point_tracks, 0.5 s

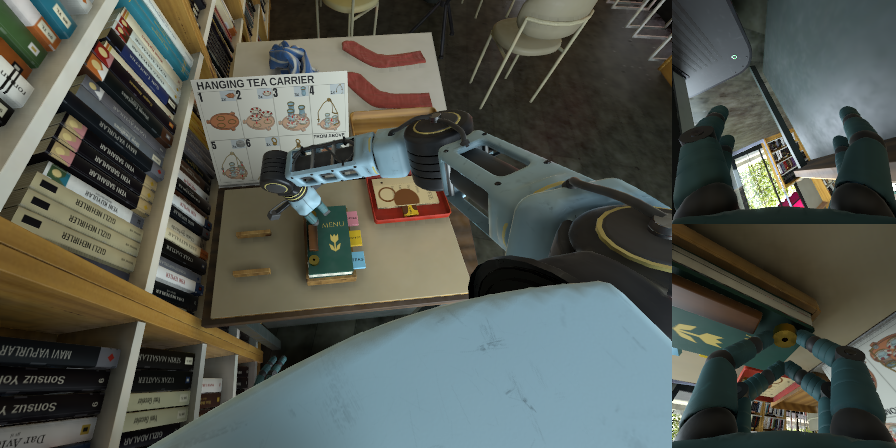R -52 -37 772, 28 29 91, -57 -72 41, 18, tips 18 -16 130, 19 18 131, -19 5 127, -19 -4 126. L -137 427 770, 52 -14 84, -30 -96 2, 112, tips 19 66 131, 19 -66 131, -19 -66 131, -19 66 131. Base. Head -27 60. Camera 1530, 0 -50 -87
0: (297.5, 191.6, 0.662)
1: (319.4, 214.3, 0.764)
2: (311.7, 204.3, 0.779)
3: (0.018, -0.016, 0.130)
4: (0.019, 0.018, 0.131)
5: (-0.019, 0.005, 0.127)
6: (-0.019, -0.004, 0.126)
10: (248.8, 414.9, 0.669)
11: (276.3, 359.4, 0.771)
12: (290.8, 407.1, 0.769)
13: (0.019, 0.066, 0.131)
14: (0.019, -0.066, 0.131)
15: (-0.019, -0.066, 0.131)
16: (-0.019, 0.066, 0.131)
base: (0.000, 0.000, 0.000)
head: (-0.475, 1.051)

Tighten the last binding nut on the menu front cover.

0: (297.1, 191.4, 0.662)
1: (317.7, 212.3, 0.767)
2: (313.0, 206.2, 0.776)
3: (0.018, 0.010, 0.117)
4: (0.019, -0.023, 0.104)
5: (-0.019, -0.021, 0.107)
6: (-0.019, 0.022, 0.107)
10: (248.9, 415.0, 0.669)
11: (276.4, 359.4, 0.771)
12: (290.9, 407.1, 0.769)
head: (-0.474, 1.049)
